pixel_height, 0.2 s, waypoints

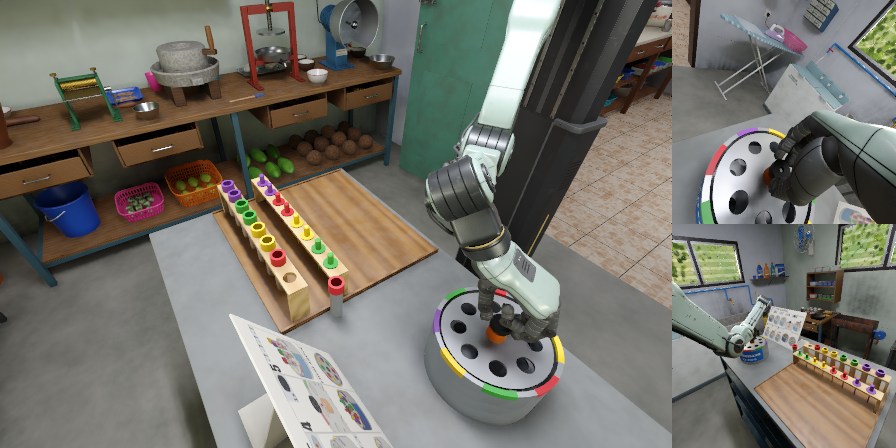R 278 486 322, 1 100 1, 86 0 -52, 30, tips 19 30 149, 32 77 151, 8 80 151, -13 49 80. Camera 648, 0 65 76, 100 0 0

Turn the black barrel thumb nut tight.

R503318161500507500483t501520494i498493496m500490495r500500496
